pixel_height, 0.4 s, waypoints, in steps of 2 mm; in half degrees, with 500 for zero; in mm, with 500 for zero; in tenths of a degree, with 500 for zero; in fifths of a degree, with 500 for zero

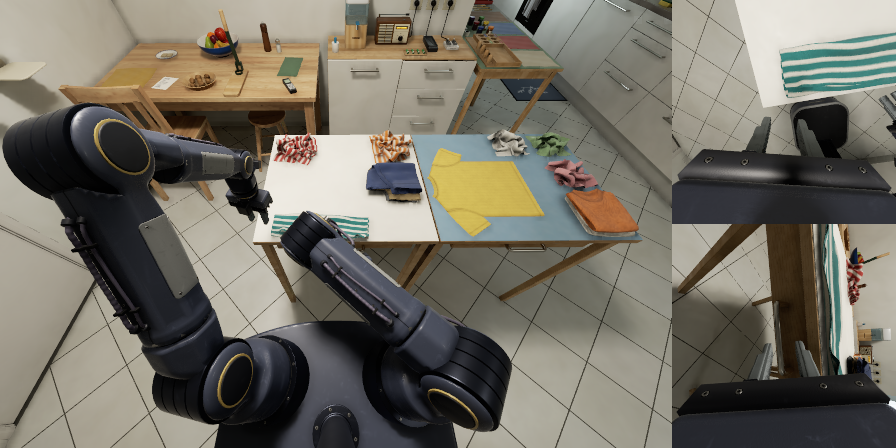R 51 789 384, -34 53 78, -1 -83 56, 32. L -239 621 436, 0 100 0, 97 0 -25, 37. Base. Head 0 56. Camera 1572, 0 83 56, 100 0 0

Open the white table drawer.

R349257383512500500501 L264214466500475500500 B500500500
